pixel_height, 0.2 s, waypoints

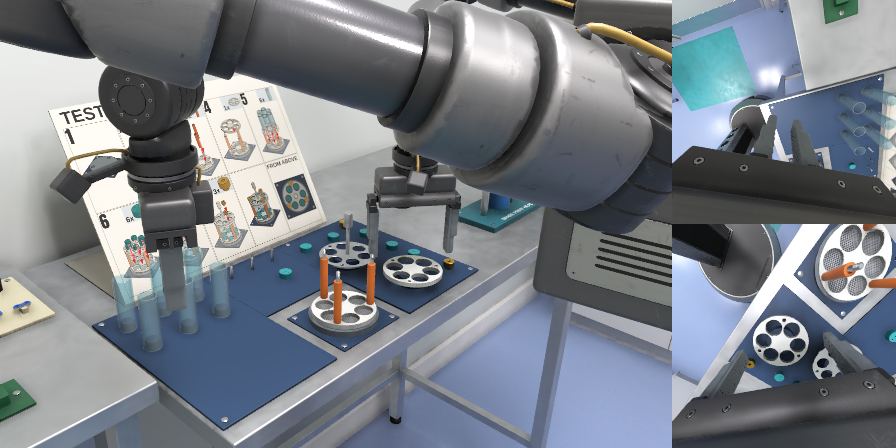R 119 441 889, 0 100 -1, -99 0 -14, 105. L -164 347 589, 0 100 0, -31 0 95, 21. Base. Camera 492, 0 42 91, 100 -1 0

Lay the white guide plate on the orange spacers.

R413252035501500501505 L173290145 B500500500
